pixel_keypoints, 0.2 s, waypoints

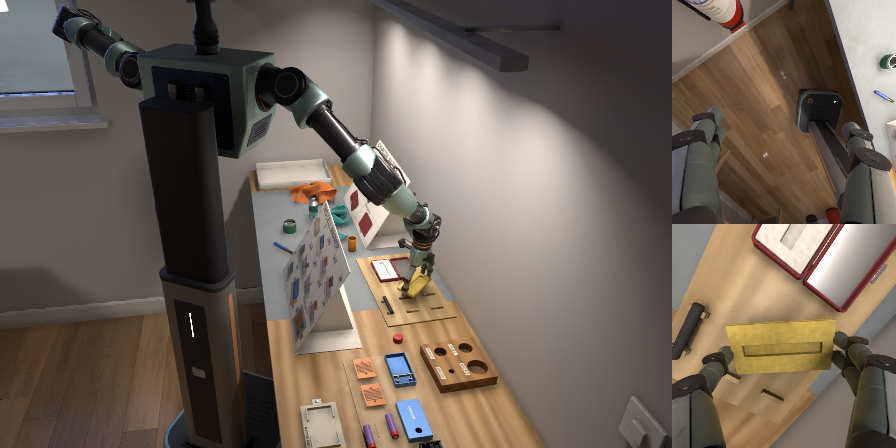R 256 184 1748, -4 81 59, 64 -43 64, 107, tips 0 -64 146, 12 60 147, -12 60 147. L -578 -326 1987, -1 87 48, 93 18 -31, 126, tips 0 75 145, 12 -74 147, -12 -74 147. Base. Camera 1061, 1 -87 -49

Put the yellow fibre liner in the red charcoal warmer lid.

R581534515569592513583564512t500512502i500490501m500491501 L337317500358369500325361500 B500500500
